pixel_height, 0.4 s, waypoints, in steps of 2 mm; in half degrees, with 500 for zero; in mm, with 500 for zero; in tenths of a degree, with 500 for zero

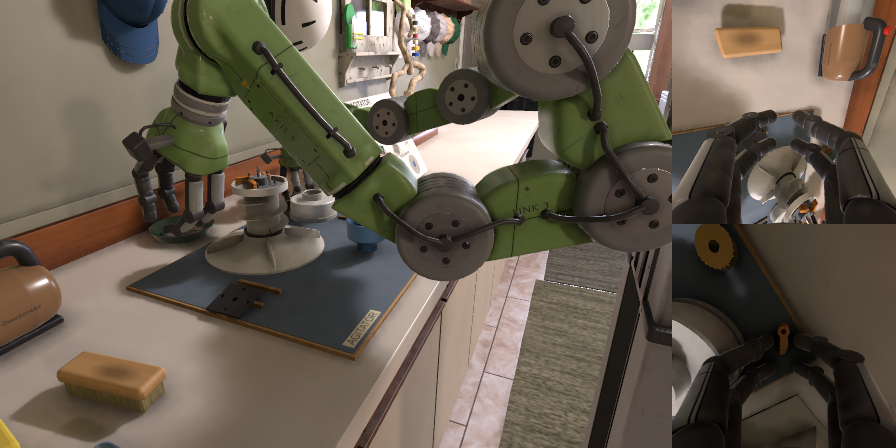R -119 360 1144, 0 100 0, -51 0 86, 21, tips 18 -19 146, 18 19 146, -18 19 147, -18 -19 146. L -219 186 533, -42 88 21, -78 -47 41, 16, tips 19 16 146, 18 -16 146, -18 -16 146, -18 16 146. Base. Camera 1299, -1 36 93, 100 3 0

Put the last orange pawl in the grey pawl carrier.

R296197469500500500491t500505500i500496500m500494500r500505500 L171214556500500500501t500499500i500500500m500500500r500500500 B500500500
